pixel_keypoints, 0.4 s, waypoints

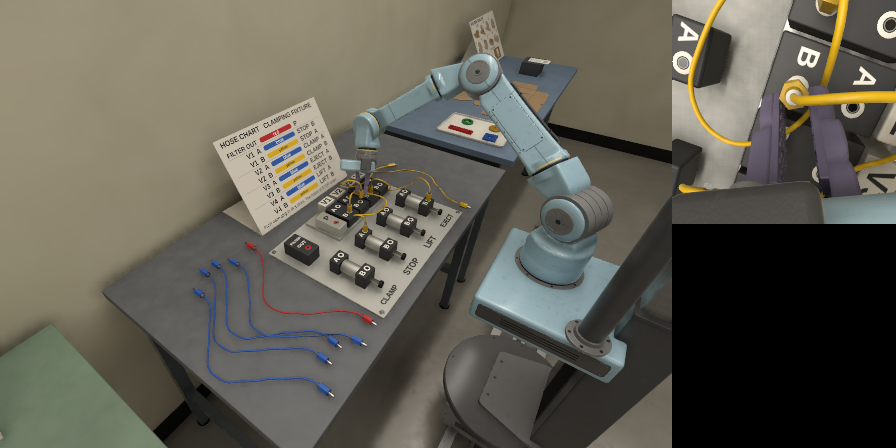R 86 -107 1140, -8 98 16, -99 -9 6, 14. Base. Camera 747, -1 -76 -64

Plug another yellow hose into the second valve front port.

R530393507530452508523451507 B500501500
